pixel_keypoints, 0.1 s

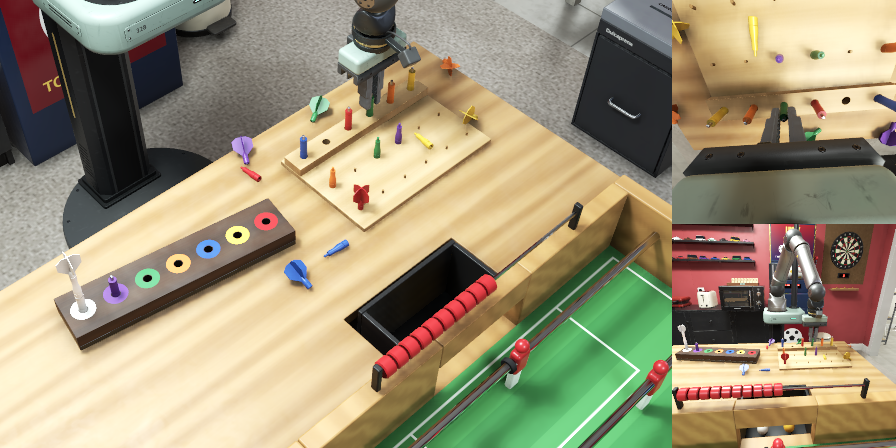R 57 -211 1592, -2 65 76, -73 51 -45, 10. Base. Camera 1130, 1 -65 -76

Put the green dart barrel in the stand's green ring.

R536224498537305497528313500 B500500500
